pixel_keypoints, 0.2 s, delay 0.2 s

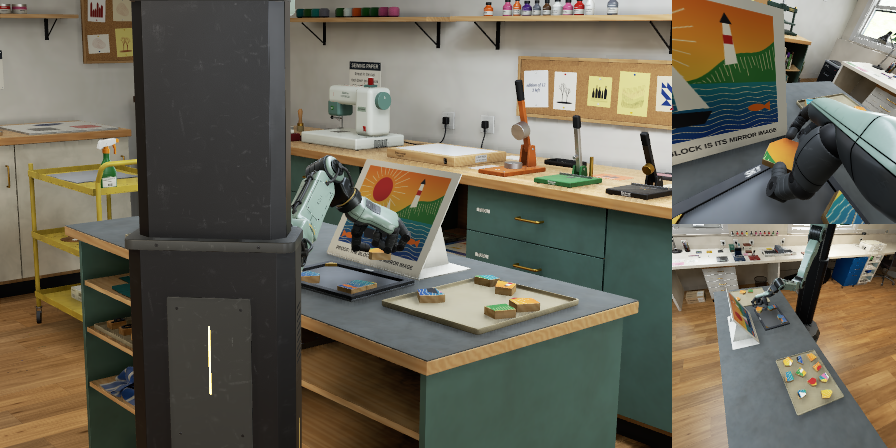R 105 69 2362, 3 83 55, 100 1 -7, 28, tips 22 24 129, 22 89 130, 8 54 77, -13 52 67. Base. Camera 599, 0 -98 -20

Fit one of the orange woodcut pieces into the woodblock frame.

R523474522508536517520534524t500506498i501491497m500499501r500500501 B500500500
